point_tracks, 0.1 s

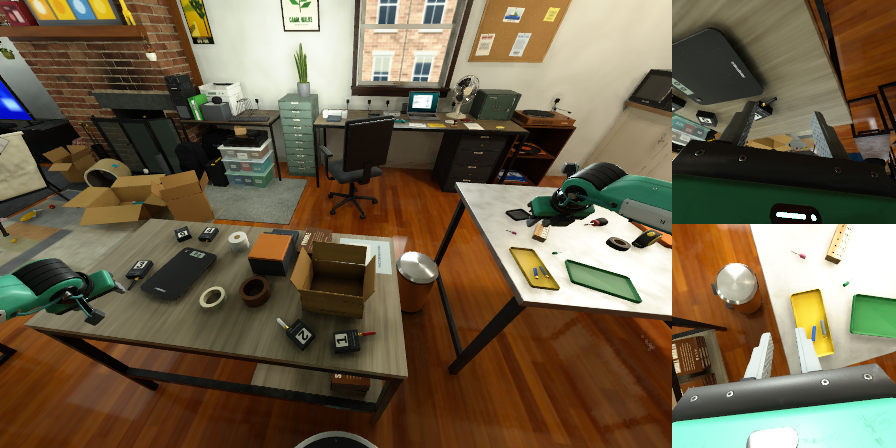R 596 -4 660, 25 39 89, 96 2 -28, 28. L -644 204 620, -35 43 83, -73 43 -53, 67. Base. Head 0 40. Camera 710, 0 -76 -65
0: (564.1, 202.6, 0.554)
1: (527.6, 221.6, 0.667)
2: (547.3, 221.8, 0.653)
10: (75.3, 288.7, 0.520)
11: (81.3, 306.7, 0.597)
12: (121.7, 287.8, 0.643)
base: (0.000, 0.000, 0.000)
head: (-0.002, 0.698)

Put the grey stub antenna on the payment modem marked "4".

0: (564.0, 202.5, 0.553)
1: (527.5, 221.5, 0.666)
2: (547.2, 221.7, 0.653)
10: (74.7, 289.0, 0.519)
11: (80.8, 307.0, 0.597)
12: (121.3, 288.0, 0.642)
base: (-0.003, -0.044, 0.002)
head: (0.001, 0.698)
